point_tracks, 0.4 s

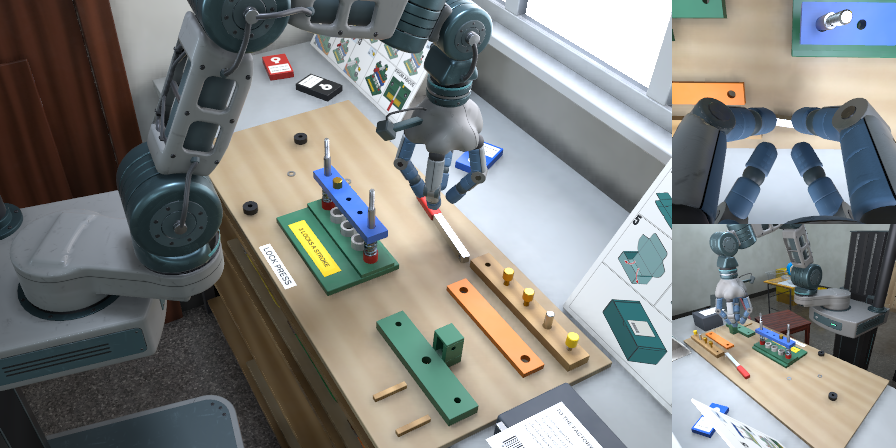R 151 -51 1064, 0 76 65, 30 -62 72, 26, tips 0 -22 158, 23 0 158, 0 23 158, -22 0 157. Base. Camera 826, -2 -75 -66
0: (444.1, 120.1, 0.986)
1: (433.4, 198.0, 1.047)
2: (439.4, 179.9, 1.080)
3: (0.000, -0.022, 0.158)
4: (0.023, 0.000, 0.158)
5: (0.000, 0.023, 0.158)
6: (-0.022, 0.000, 0.157)
base: (0.000, 0.000, 0.000)

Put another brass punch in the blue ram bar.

0: (509.9, 167.5, 0.974)
1: (495.8, 243.3, 1.036)
2: (499.7, 223.4, 1.069)
3: (0.000, -0.023, 0.158)
4: (0.023, 0.000, 0.157)
